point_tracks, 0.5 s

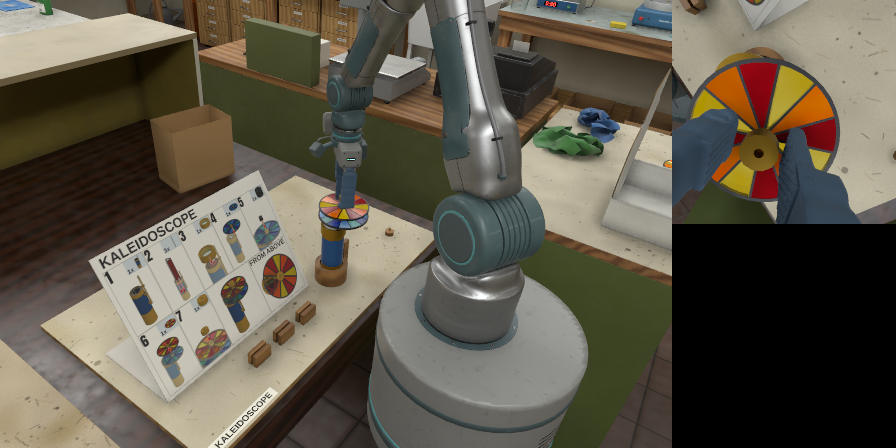R 16 -66 1204, -5 83 56, -17 -56 81, 35. Camera 849, 5 -82 -57
0: (344.9, 147.6, 1.137)
1: (344.0, 200.6, 1.182)
2: (339.8, 188.5, 1.226)

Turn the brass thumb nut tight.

0: (339.4, 149.8, 1.126)
1: (348.1, 198.7, 1.189)
2: (324.8, 195.3, 1.196)
